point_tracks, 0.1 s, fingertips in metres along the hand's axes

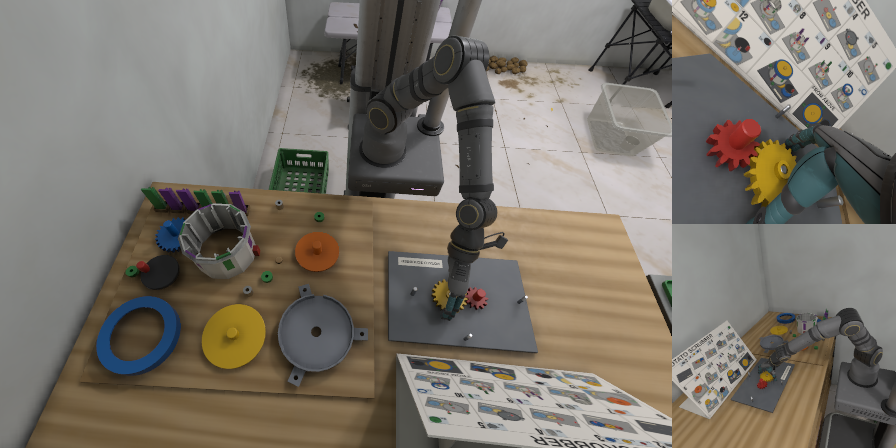R 269 168 787, -1 54 84, -28 80 -52, 81, tips 13 -15 101, 17 93 102, 3 94 103. Base. Camera 1621, 0 -53 -85
0: (466.4, 273.0, 0.686)
1: (451.3, 275.2, 0.813)
2: (446.7, 314.4, 0.761)
3 thumb: (0.013, -0.015, 0.101)
4 index: (0.017, 0.093, 0.102)
5 middle: (0.003, 0.094, 0.103)
base: (0.000, 0.000, 0.000)

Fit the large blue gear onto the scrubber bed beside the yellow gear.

0: (466.5, 272.2, 0.680)
1: (451.3, 274.6, 0.807)
2: (446.7, 314.0, 0.755)
4 index: (0.018, 0.093, 0.102)
5 middle: (0.004, 0.095, 0.103)
